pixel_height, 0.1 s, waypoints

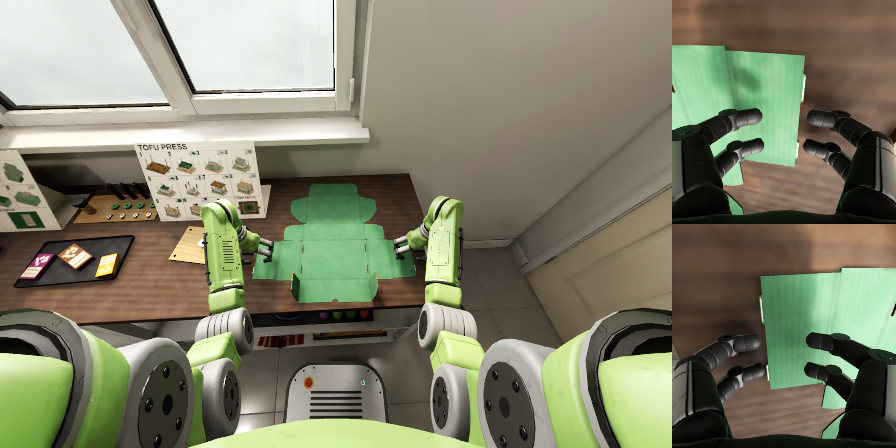R 259 750 402, -18 98 0, -98 -18 -2, 44, tips 18 -30 131, 18 30 130, -18 30 130, -18 -30 131. L -274 751 391, 18 98 0, -98 18 -2, 44, tips 18 30 131, 18 -30 131, -18 -30 131, -18 30 131. Base. Head 0 54. Camera 765, 0 81 59, 100 0 0

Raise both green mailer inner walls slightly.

R406256006500500500499t500501500i500500500m500500500r500500501 L259258006500500500499t500498500i500501500m500501500r500501500 B500500500 E496499
